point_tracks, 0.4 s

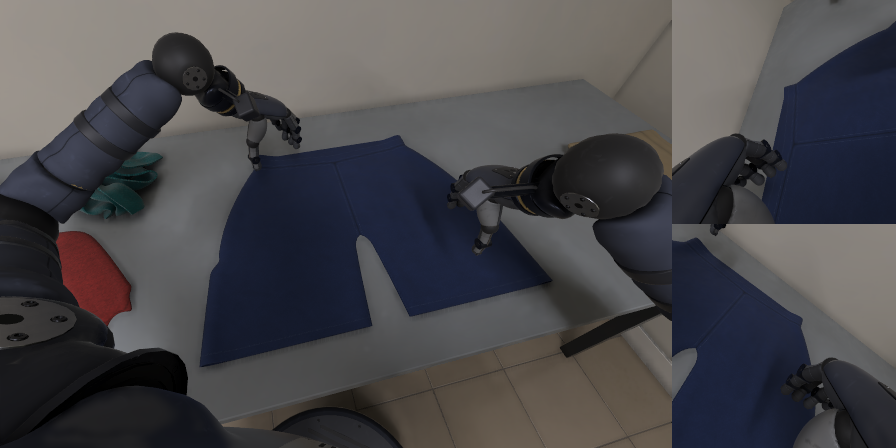R 206 -1 489, 0 62 79, -14 -78 61, 76, tips 15 3 125, 21 93 125, 4 95 125, -12 93 122, -28 95 107. L -116 -138 600, 0 62 79, -69 57 -45, 78, tips 15 -1 124, 21 -93 125, 4 -95 125, -12 -92 122, -28 -94 107. Base. Head 22 52. Camera 1327, 0 -62 -79
0: (497.0, 164.0, 0.394)
1: (478.9, 247.9, 0.459)
2: (454.6, 200.1, 0.518)
3: (0.015, 0.003, 0.125)
4: (0.021, 0.093, 0.125)
5: (0.004, 0.095, 0.125)
6: (-0.012, 0.093, 0.122)
7: (-0.028, 0.095, 0.107)
10: (264.1, 92.5, 0.506)
11: (254.5, 163.7, 0.578)
12: (294.2, 140.1, 0.622)
13: (0.015, -0.001, 0.124)
14: (0.021, -0.093, 0.125)
15: (0.004, -0.095, 0.125)
16: (-0.012, -0.092, 0.122)
17: (-0.028, -0.094, 0.107)
base: (0.000, 0.000, 0.000)
head: (0.384, 0.907)

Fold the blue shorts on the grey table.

0: (433.6, 186.2, 0.394)
1: (429.2, 261.7, 0.464)
2: (401.4, 221.3, 0.512)
3: (0.015, 0.009, 0.124)
4: (0.021, 0.085, 0.125)
5: (0.004, 0.086, 0.125)
6: (-0.012, 0.085, 0.122)
7: (-0.027, 0.087, 0.109)
10: (257.7, 88.9, 0.539)
11: (250.4, 153.2, 0.618)
12: (287.4, 137.4, 0.649)
13: (0.015, -0.008, 0.125)
14: (0.021, -0.087, 0.126)
15: (0.004, -0.087, 0.125)
16: (-0.012, -0.086, 0.122)
17: (-0.028, -0.087, 0.109)
